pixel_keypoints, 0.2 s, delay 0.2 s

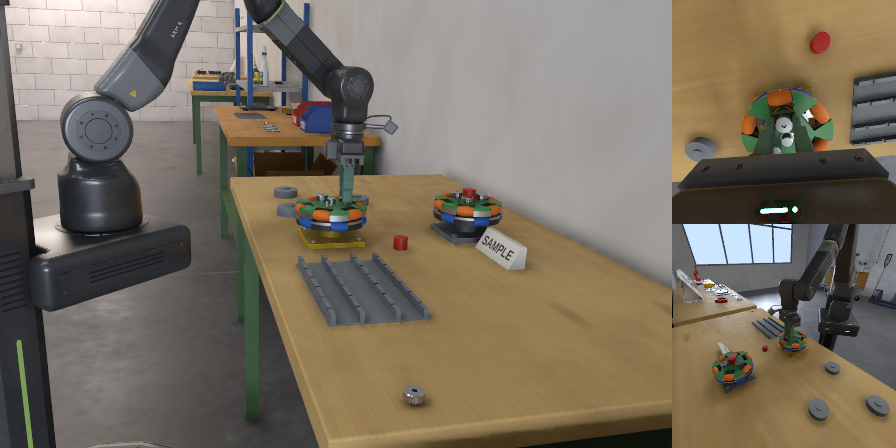R 20 -60 1288, -4 96 27, 16 27 -95, 23. Base. Camera 388, 3 -96 -27

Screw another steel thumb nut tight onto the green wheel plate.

R511370500506451505511460494 B500500500
